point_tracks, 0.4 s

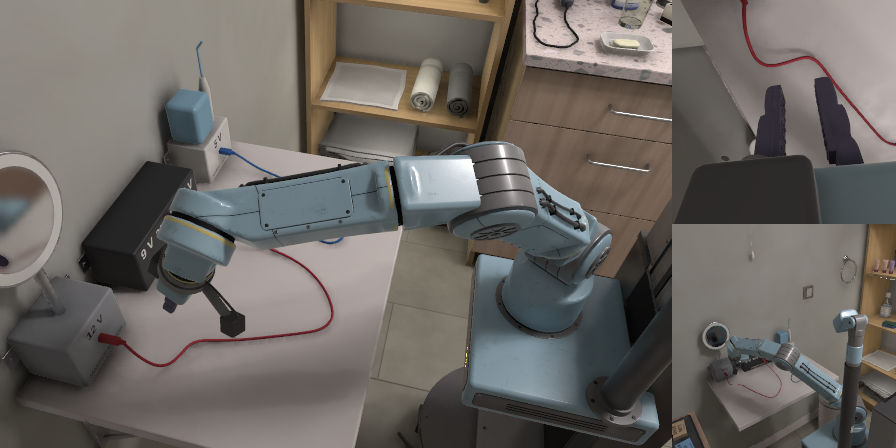R -228 109 756, -40 54 74, 41 -61 67, 22. Camera 770, 2 -71 -71
0: (189.2, 258.5, 0.667)
1: (162.5, 311.9, 0.741)
2: (181.1, 290.4, 0.770)

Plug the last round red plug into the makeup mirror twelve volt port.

0: (194.2, 257.8, 0.662)
1: (168.5, 310.2, 0.739)
2: (187.4, 288.5, 0.766)
